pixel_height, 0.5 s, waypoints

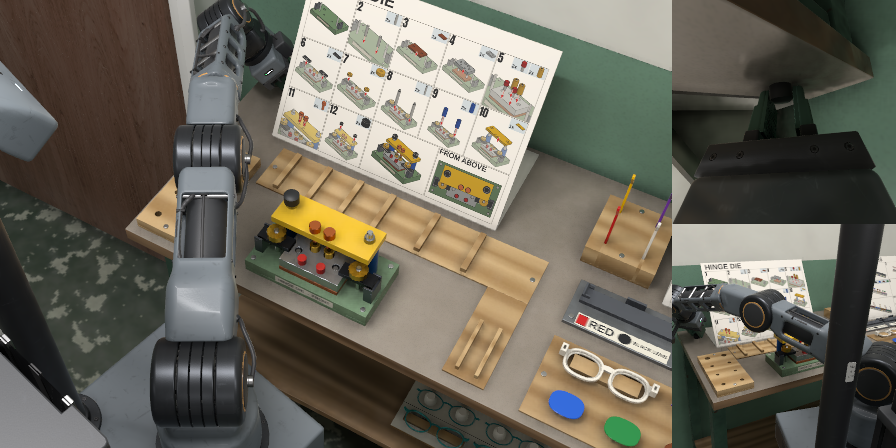R -63 1129 1225, 57 81 16, -27 0 96, 23. Base. Camera 1152, 1 78 62, 100 -1 0

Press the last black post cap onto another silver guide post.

R275085033499505507477 B500500500
